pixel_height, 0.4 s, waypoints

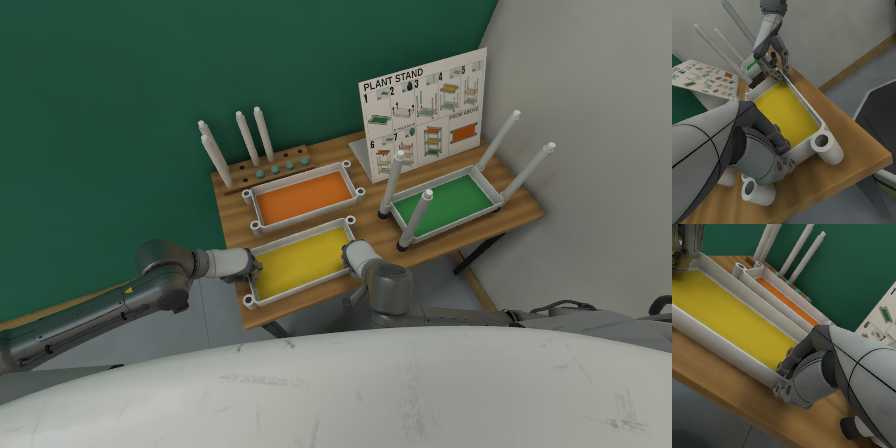R 43 722 261, -3 100 7, -37 -8 93, 0, tips 17 42 134, 25 57 135, 6 57 135, -11 44 70. L -225 723 232, 7 100 3, -93 8 -37, 0, tips 17 -43 134, 23 -56 135, 7 -56 135, -11 -44 69. Base. Head -6 61. Camera 752, 0 88 48, 100 0 0

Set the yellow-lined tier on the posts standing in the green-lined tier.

R352259073500499500500t506542475i496479489m498478487r500500496 L245270073500500500500t506458475i496521489m498521487r500499495 B500500500
